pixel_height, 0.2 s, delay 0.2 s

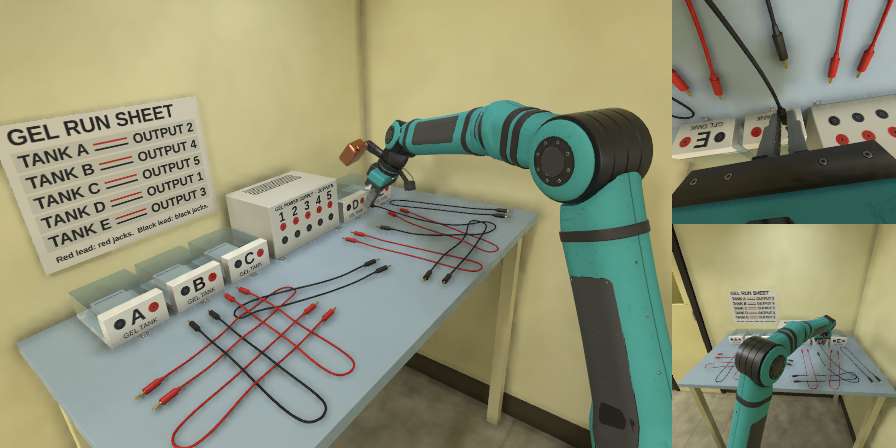R 70 433 1148, -42 86 28, -56 0 -83, 11. Camera 505, -3 40 92, 100 7 0

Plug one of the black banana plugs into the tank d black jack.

R361200076501513502489
